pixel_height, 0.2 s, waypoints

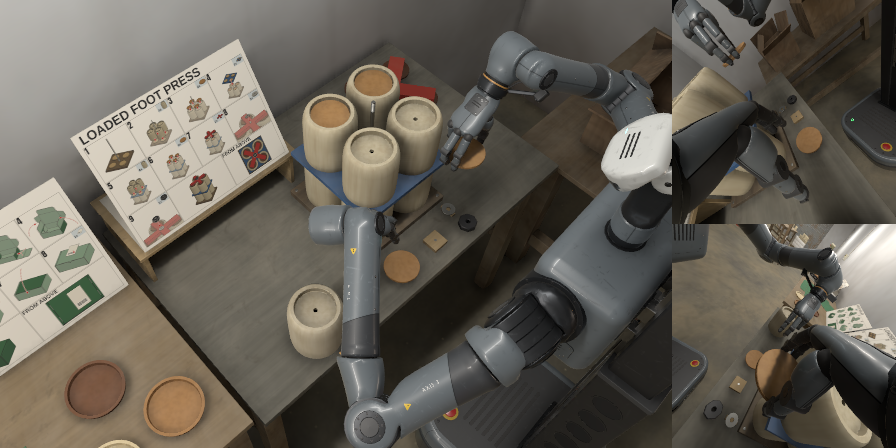R 280 1094 880, -1 100 -1, -74 -2 -68, 79, tips 17 0 124, 28 96 125, 6 96 125, -13 42 57. L 82 1201 694, 1 100 0, -73 0 -68, 95, tips 17 9 123, 29 -102 125, 6 -103 125, -13 -40 66. Base. Camera 1399, 0 84 53, 100 0 0

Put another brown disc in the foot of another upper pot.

R463131346500500500485t500516501i499492501m500490500r500500500 L373250197t500499500i500500500m500501500r500500500 B500500500
